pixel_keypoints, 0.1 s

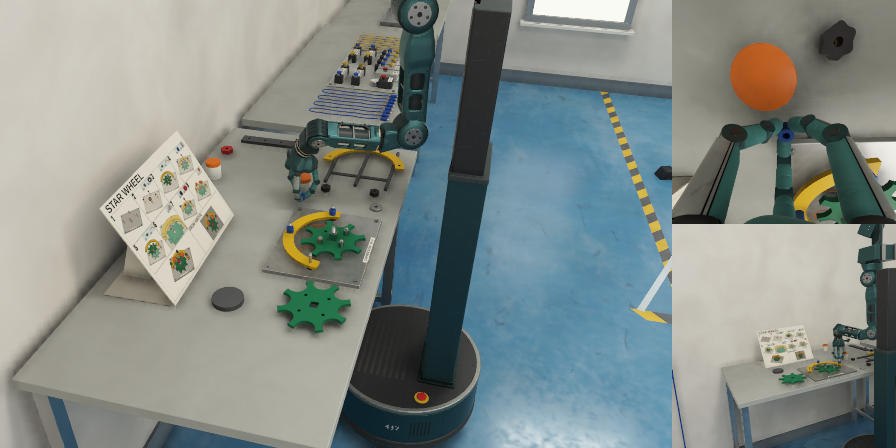R -105 -91 1957, -2 83 56, 70 41 -58, 13, tips 0 -11 152, 12 7 152, -16 9 153. Base. Camera 1053, 2 -83 -56

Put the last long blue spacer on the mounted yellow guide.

R465392489462443488468446491t500512494i484491491m518490490 B500500500
